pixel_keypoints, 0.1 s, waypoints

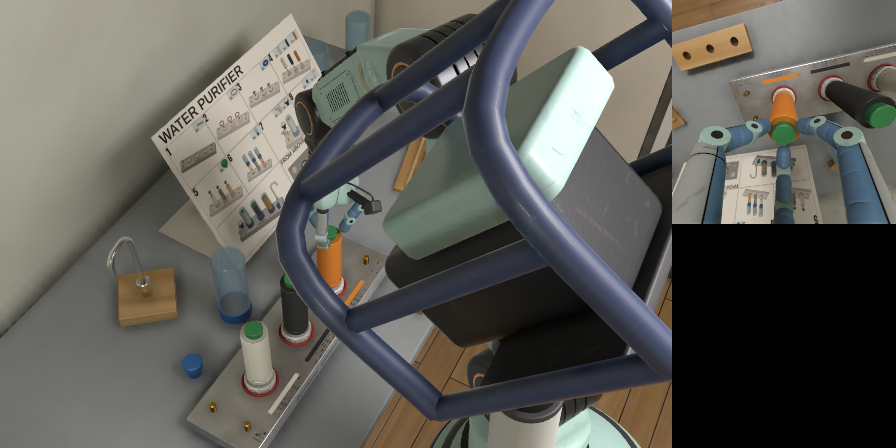R -12 8 1333, 0 67 75, -95 23 -21, 34, tips 0 -25 146, 22 12 146, -22 12 146. Base. Camera 1189, 0 -66 -75

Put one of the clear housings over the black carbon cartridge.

R490425498512496499471511497t500488500i511506500m489507500 B500499500
